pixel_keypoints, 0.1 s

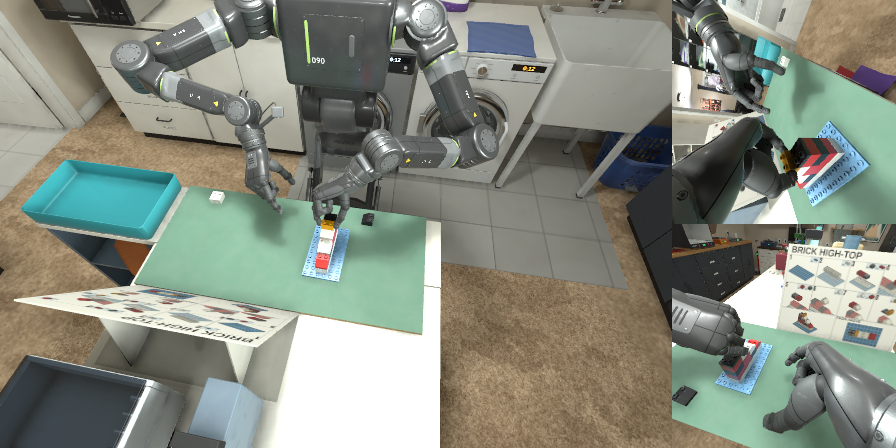R -129 -74 858, 53 56 63, -24 82 -53, 55, tips 15 -1 124, 15 94 125, 6 44 74, -10 40 66, -21 39 60. L -21 -4 823, -10 90 42, 97 18 -15, 15, tips 15 -26 124, 15 -67 125, 6 -45 63, -10 -43 56, -22 -42 51. Base. Camera 781, -1 -58 -81

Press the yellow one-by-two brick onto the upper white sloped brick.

R417409499452441497444471502t500500500i500500500m500500500r500500500l501500499 L495427500499499500482494502t500501500i501498500m500501501r500500500l500500500 B500500500
